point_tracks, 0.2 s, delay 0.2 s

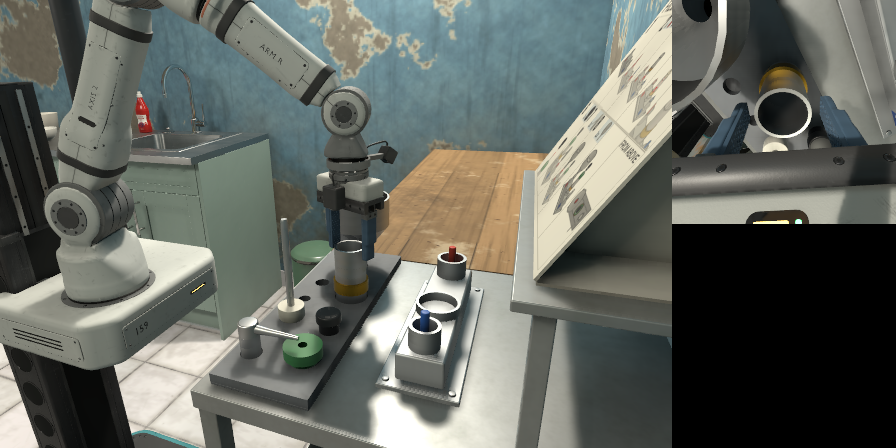R 25 37 764, 4 94 35, 68 23 -69, 69. Camera 417, -4 -94 -35
0: (347.9, 176.3, 0.722)
1: (332.0, 238.3, 0.795)
2: (369.3, 252.2, 0.733)

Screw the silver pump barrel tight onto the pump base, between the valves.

0: (348.1, 185.0, 0.727)
1: (332.4, 245.8, 0.800)
2: (369.4, 260.3, 0.738)
